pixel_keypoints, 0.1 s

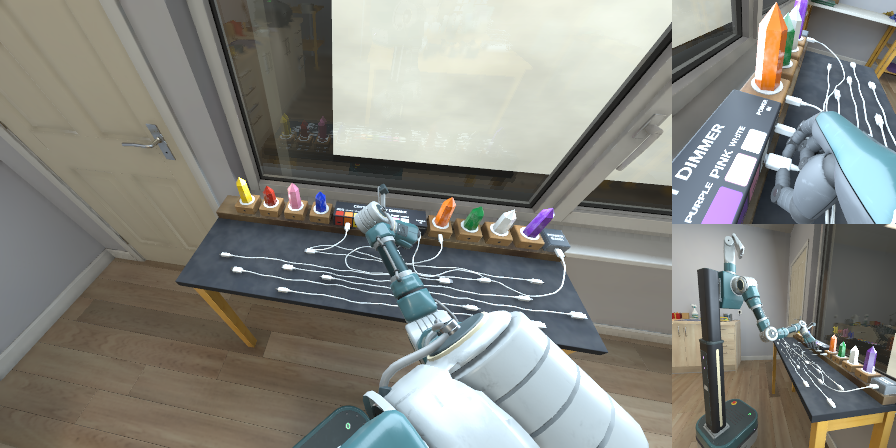R 227 42 827, 14 29 95, 97 15 -19, 4, tips 16 34 107, 18 61 110, 6 45 62, -10 43 56, -22 41 51. Base. Head -35 48. Camera 694, 0 -67 -74

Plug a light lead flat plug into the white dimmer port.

R569499504562514502567516504t505527480i507472478m500500500r500500500l501500500 B500500500
